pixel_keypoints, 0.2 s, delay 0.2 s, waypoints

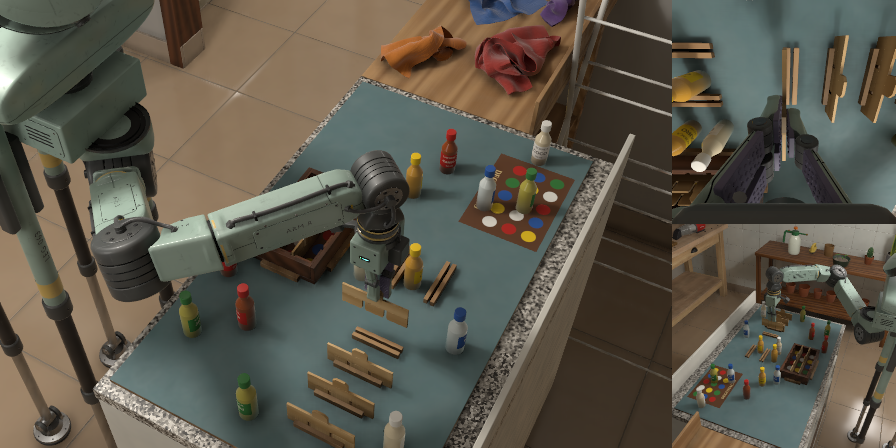R 65 106 1425, 1 67 74, -49 65 -58, 3. Base. Camera 1273, 0 -67 -74

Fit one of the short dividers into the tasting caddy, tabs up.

R520441513522512511517523513 B500500500
